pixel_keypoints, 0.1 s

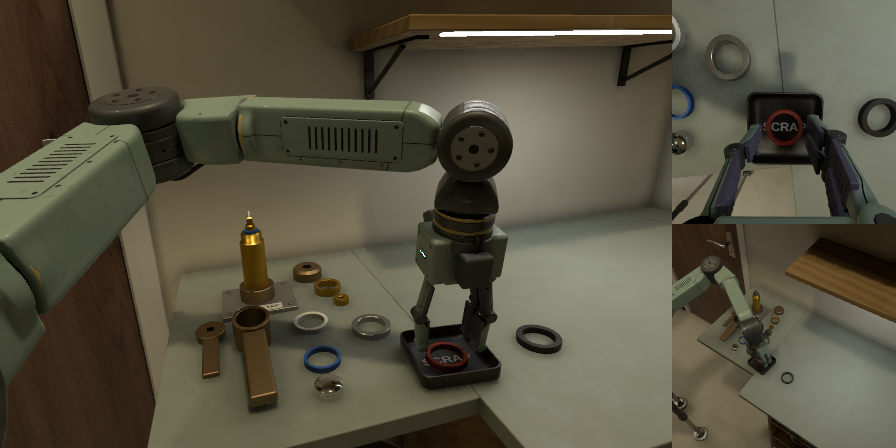R 140 137 514, 2 90 44, 99 -9 14, 56. Camera 339, -4 -95 -31

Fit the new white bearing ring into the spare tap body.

R597495512559629508621618506
